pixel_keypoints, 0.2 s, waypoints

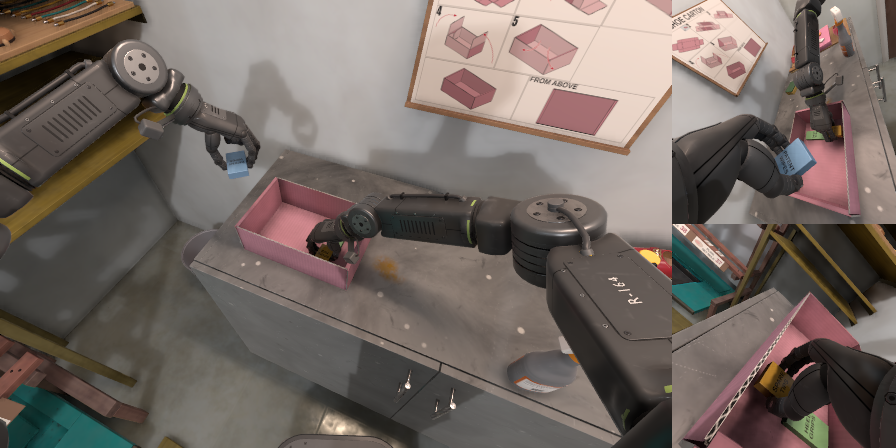R -27 72 742, 0 63 78, -91 -31 25, 31, tips 13 18 104, 20 63 105, 5 62 105, -8 36 47, -18 35 43. L -184 -115 577, 0 62 78, -96 21 -17, 31, tips 13 -16 104, 20 -60 106, 5 -60 105, -8 -35 48, -18 -35 43. Base. Head 2 51. Camera 1466, 0 -62 -78

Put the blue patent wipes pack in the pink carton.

R486506526495555526481547520t500510498i499497499m501492497r500500500l500500500 L382318499391410501411404497t501487498i500506499m499506498r500501501l500500500 B500500500 E500500
